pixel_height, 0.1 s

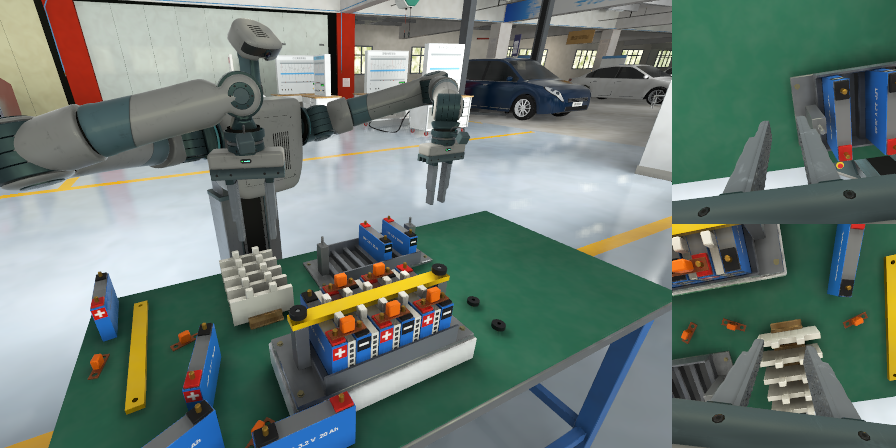R -162 289 586, 0 100 1, -99 0 -12, 50. L 293 348 919, -1 100 0, -91 -1 -42, 32. Base. Camera 538, -1 42 91, 100 2 0

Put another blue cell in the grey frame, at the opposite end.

R239255237499523500500 L456198186500500499500 B500500500
